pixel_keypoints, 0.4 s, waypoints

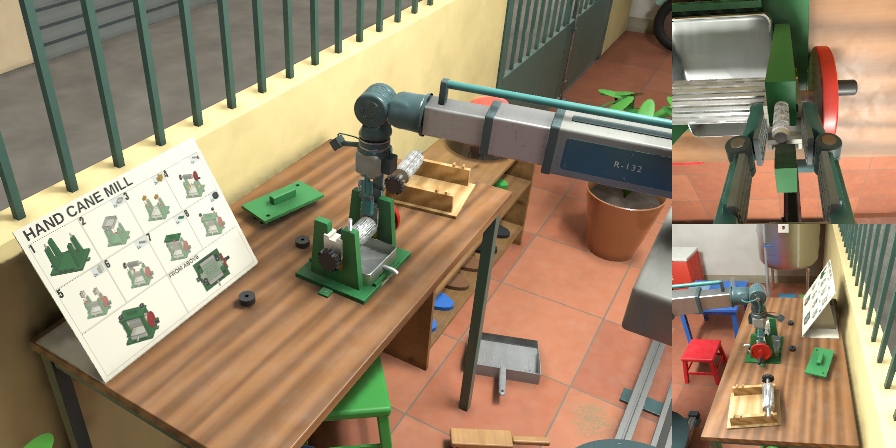R 77 -42 1449, 0 84 55, 56 -45 70, 26. Camera 883, 0 -84 -55

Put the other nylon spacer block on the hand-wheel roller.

R537396500527480497542461504
